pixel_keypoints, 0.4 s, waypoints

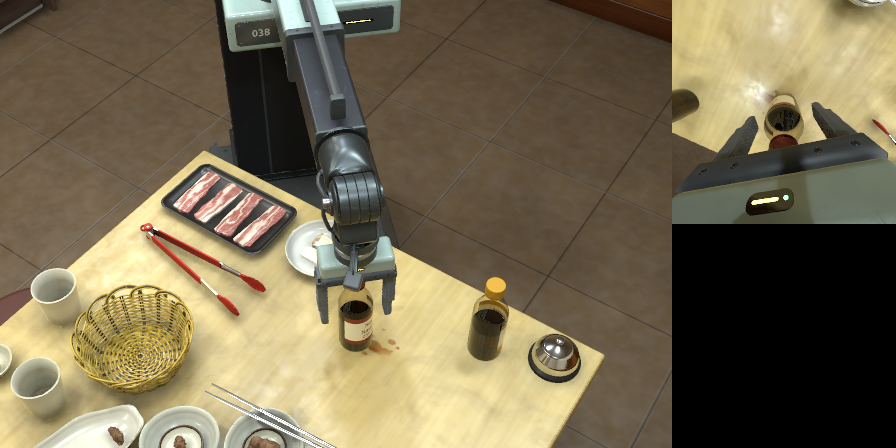R 31 136 1397, 2 67 74, -99 14 -10, 90. Camera 1220, -2 -67 -74

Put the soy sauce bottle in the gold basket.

R518552502539618500498628503
